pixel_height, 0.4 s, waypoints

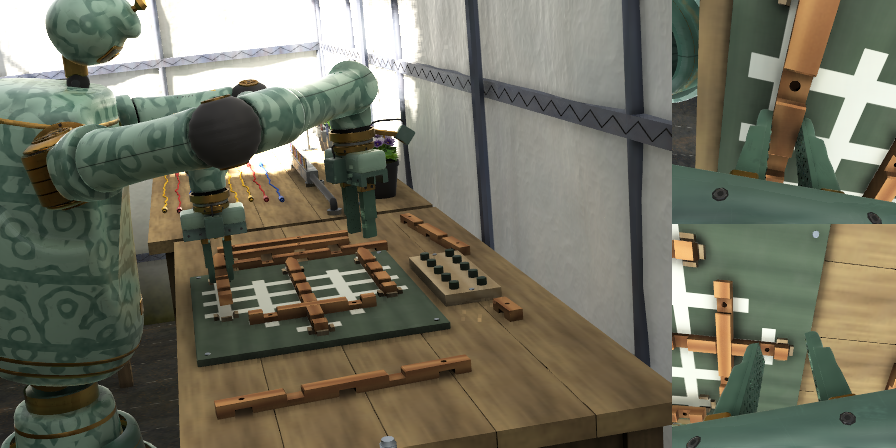R 3 360 1520, 1 100 0, 48 -1 -88, 37. L -254 474 1745, 1 100 1, 99 -2 16, 21. Base. Camera 515, -2 23 97, 99 10 0

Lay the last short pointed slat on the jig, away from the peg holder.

R361226155 L220276037499499501479 B500500500
